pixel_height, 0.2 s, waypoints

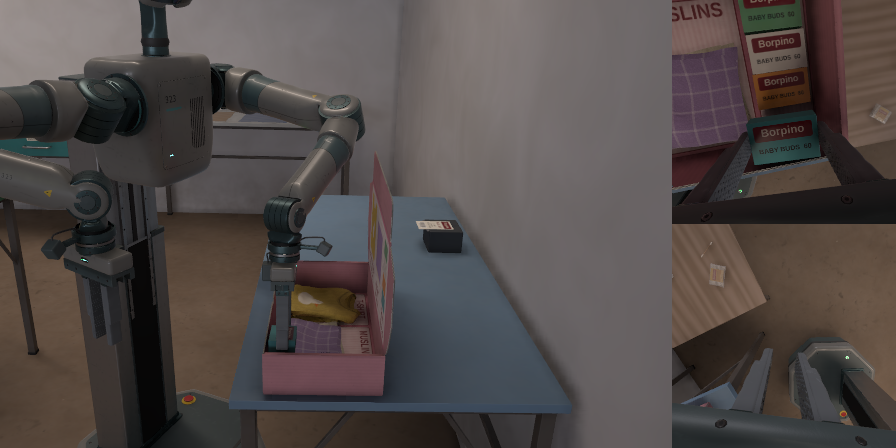R -394 561 932, 0 100 0, -84 0 55, 30. L -93 659 1107, 0 99 -13, 2 -13 -99, 84. Base. Camera 752, 1 34 94, 100 -3 0

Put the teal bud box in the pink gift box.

R106332192500500500500 L282352053500500500498 B500500500
